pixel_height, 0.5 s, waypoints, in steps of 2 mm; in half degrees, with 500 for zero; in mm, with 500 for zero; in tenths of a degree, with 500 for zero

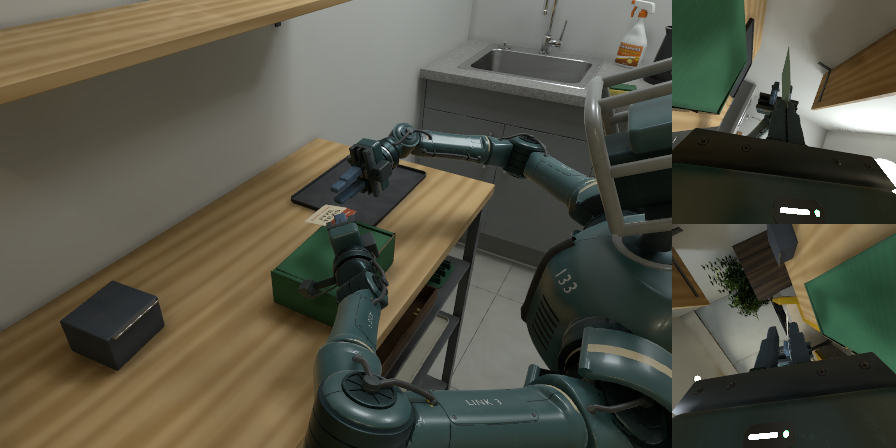R 7 497 859, -66 21 -72, 25 97 6, 16. L 10 498 756, -14 2 99, -26 -96 -2, 0. Base. Camera 1558, 0 55 83, 100 0 0

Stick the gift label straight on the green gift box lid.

R342192527539488525497 L345228521490491502501 B500500500
